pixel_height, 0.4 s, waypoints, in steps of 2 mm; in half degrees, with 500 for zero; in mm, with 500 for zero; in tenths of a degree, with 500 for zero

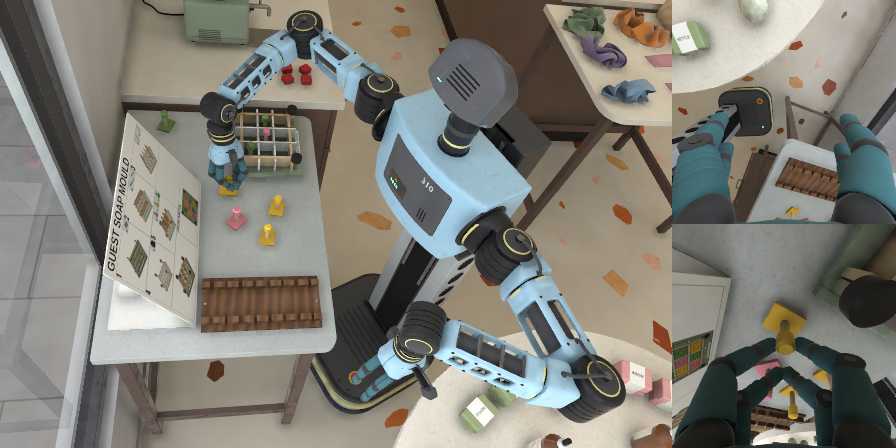R -105 1112 881, 15 96 -23, 82 0 57, 14, tips 18 -13 130, 19 17 130, -19 4 130, -19 -7 130. L 264 981 342, 0 100 0, -89 0 -46, 112, tips 19 66 131, 19 -66 131, -19 -66 131, -19 66 131. Base. Camera 2031, 13 81 57, 99 -16 0

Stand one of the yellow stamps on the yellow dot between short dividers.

R229168484500514500486t500510496i500482492m500482490r500517491 L389372525500500500500 B500500500
